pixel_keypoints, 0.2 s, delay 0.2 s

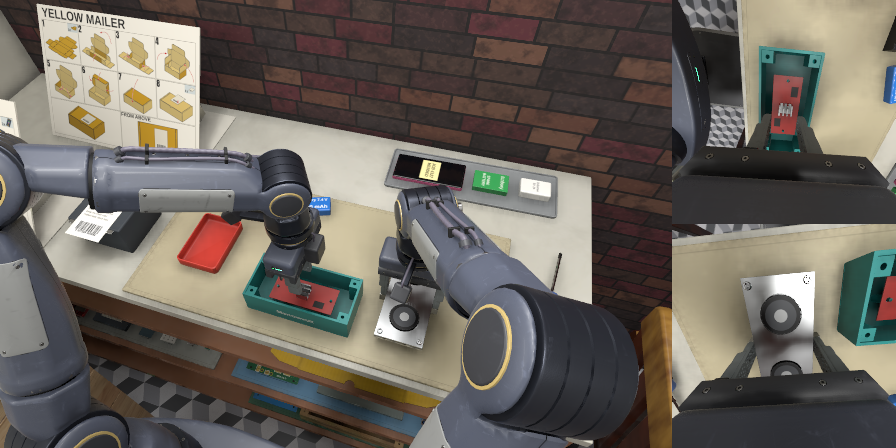R 130 121 789, 4 62 79, -95 -23 22, 80. L -59 86 753, 4 61 79, 32 -75 57, 36. Base. Camera 1542, -4 -61 -79

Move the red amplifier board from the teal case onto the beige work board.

R580545500605615498542589501 L455512500
